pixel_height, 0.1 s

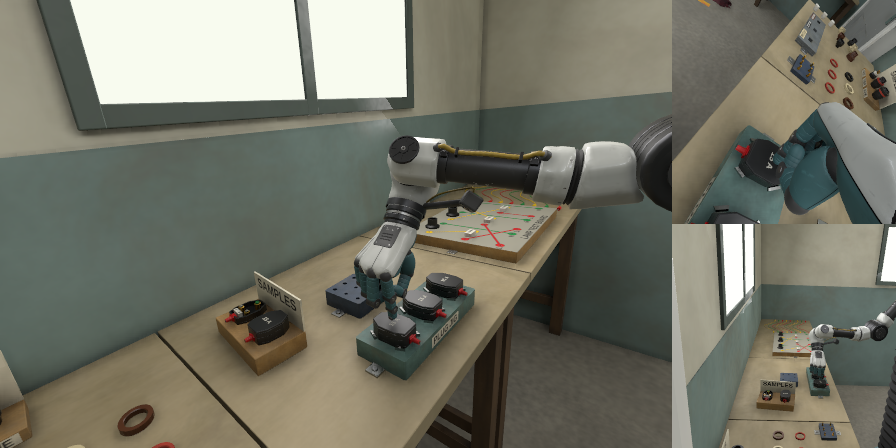R 64 295 454, 0 100 0, -69 -1 -73, 0, tips 22 44 80, 17 50 125, 7 44 74, -10 40 66, -22 39 60. Base. Camera 375, -3 30 95, 100 9 0

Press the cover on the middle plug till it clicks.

R402296090500500500500t501501500i500499499m500499501r500500500l500499500 B500500500
